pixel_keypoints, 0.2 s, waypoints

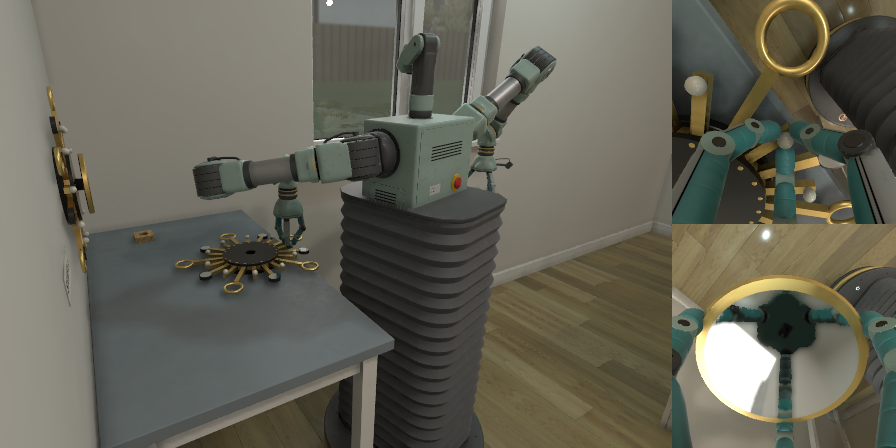R 562 -122 1636, -1 94 35, -70 25 -67, 136, tips 0 -78 147, 64 38 148, -65 39 147. L -152 57 1361, -1 94 34, 89 -15 43, 13, tips 0 14 146, 11 -6 146, -15 -7 146. Base. Camera 1404, 1 -94 -35

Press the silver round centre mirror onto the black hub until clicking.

R627405515633444512615454519t502535504i449473497m551472498 L452468498459520500447522496t500507500i507495500m494496500 B500500500
